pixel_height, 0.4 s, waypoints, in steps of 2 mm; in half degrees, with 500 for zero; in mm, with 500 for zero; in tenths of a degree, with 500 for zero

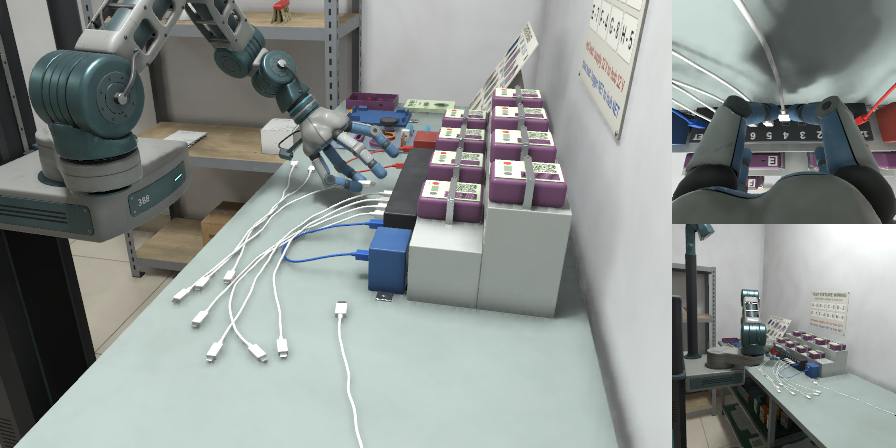R 50 419 1074, 65 73 -19, 70 -49 52, 83, tips 0 -21 156, 20 0 156, 0 82 158, -86 0 158. Base. Camera 1276, 0 44 90, 100 1 0

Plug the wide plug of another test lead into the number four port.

R366178428499504500485t500512494i480501489m500502499r499500500 B500500500
